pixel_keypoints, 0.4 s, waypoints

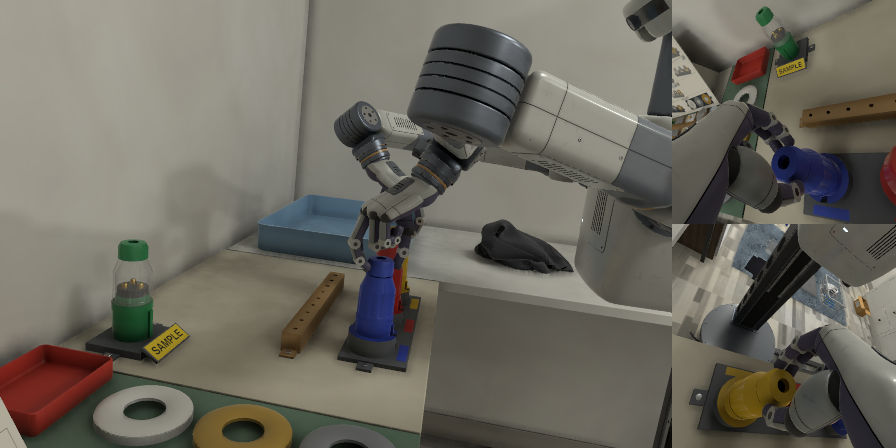R 121 13 1104, -9 97 21, 86 19 -47, 38, tips 15 19 124, 24 72 126, 6 72 126, -10 40 66, -21 39 59. L 69 57 876, -9 97 22, 96 2 29, 38, tips 14 -19 124, 24 -71 126, 6 -72 126, -10 -40 66, -21 -39 59. Camera 1171, 9 -97 -21

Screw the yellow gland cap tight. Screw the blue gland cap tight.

R567418499551506496569511504t506552475i497474490m499475488r500500495l501500497 L552441500554554497532554502t507451477i496525491m499525488r500500496l501499496
